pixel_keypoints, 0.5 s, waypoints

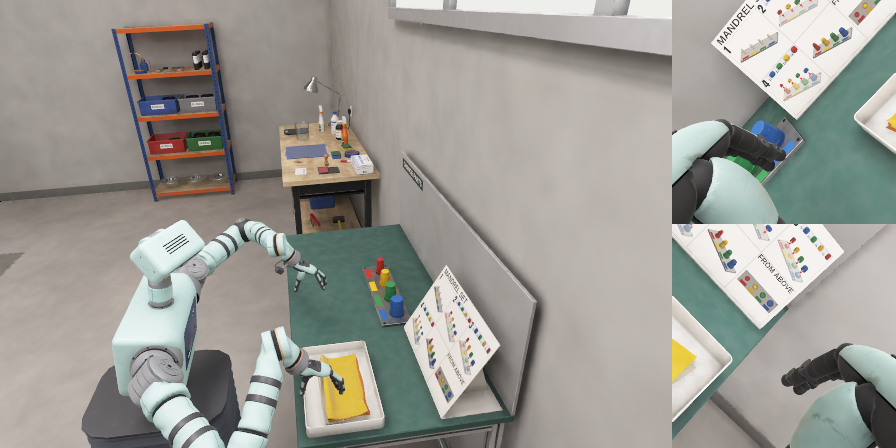R -38 431 1150, 5 89 45, 99 -9 8, 81, tips 13 -11 103, 18 86 105, 3 90 106. L -91 225 1564, 4 89 45, -99 9 -9, 81, tips 13 11 103, 18 -87 105, 3 -89 106. Base. Camera 1131, -4 -89 -45

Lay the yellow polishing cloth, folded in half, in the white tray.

R481693498464749498502742498t500500501i500504499m500500500 L471549501458595501486590501t500500501i500498499m500500500 B500500500
